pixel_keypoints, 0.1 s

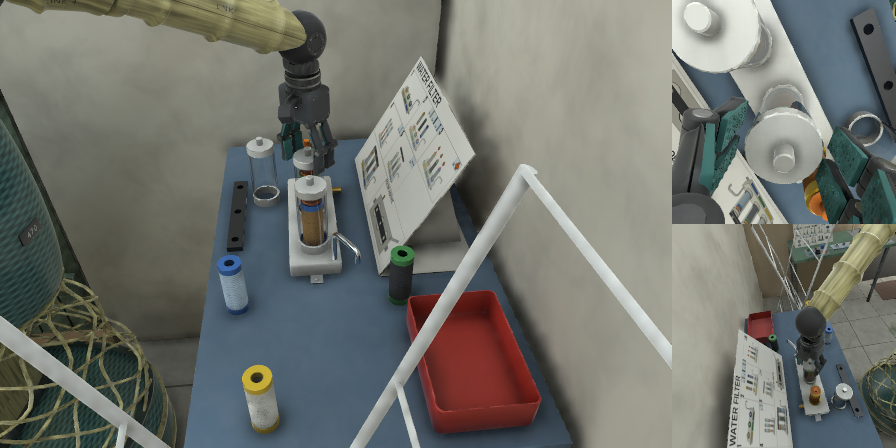R -54 -131 1026, 2 77 64, -77 -39 50, 70. Camera 721, -3 -78 -63

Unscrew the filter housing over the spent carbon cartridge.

R468313500483406507459390493
